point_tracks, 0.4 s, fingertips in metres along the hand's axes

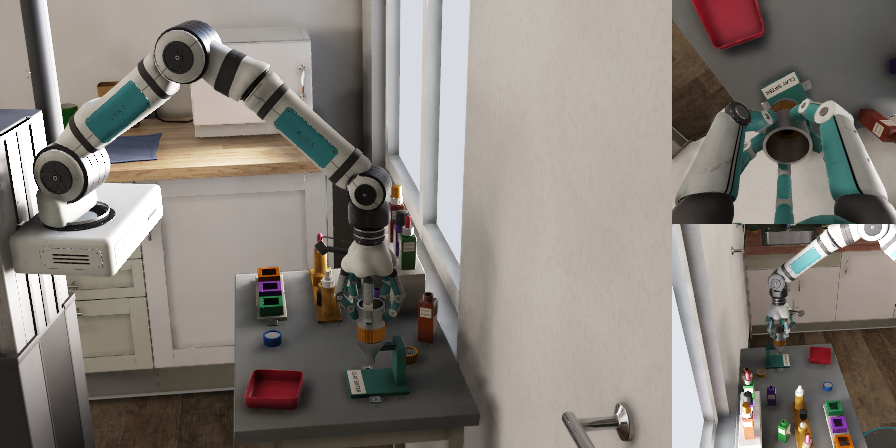R 63 167 1718, 1 93 38, 97 -10 22, 48, tips 0 -26 146, 27 -13 146, 23 27 146, -19 28 145, -27 -8 146. Camera 968, -2 -93 -38
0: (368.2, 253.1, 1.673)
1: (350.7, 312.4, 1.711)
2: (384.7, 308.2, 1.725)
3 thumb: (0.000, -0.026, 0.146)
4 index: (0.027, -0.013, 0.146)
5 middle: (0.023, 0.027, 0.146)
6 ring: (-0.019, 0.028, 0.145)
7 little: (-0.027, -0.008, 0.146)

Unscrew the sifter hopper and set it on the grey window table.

0: (369.8, 252.6, 1.673)
1: (363.8, 315.7, 1.696)
2: (375.2, 304.1, 1.740)
3 thumb: (0.000, 0.002, 0.128)
4 index: (-0.011, 0.009, 0.116)
5 middle: (-0.005, -0.005, 0.119)
6 ring: (0.003, -0.005, 0.121)
7 little: (0.013, 0.004, 0.117)
